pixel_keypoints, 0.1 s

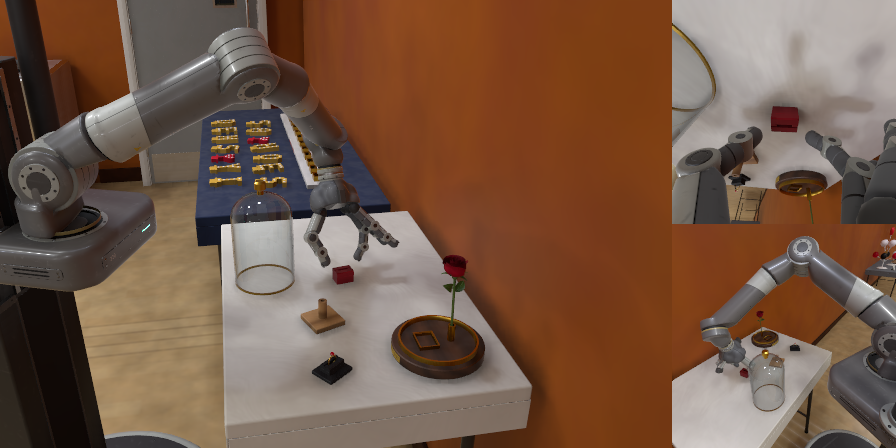R 13 71 1414, 14 99 7, 94 -15 32, 58, tips 0 -41 176, 30 124 157, 0 39 178, -30 122 159. Camera 725, 0 -91 -42

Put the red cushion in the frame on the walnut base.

R499478503488558503522549504t500500500i500500500m500499500r500503497
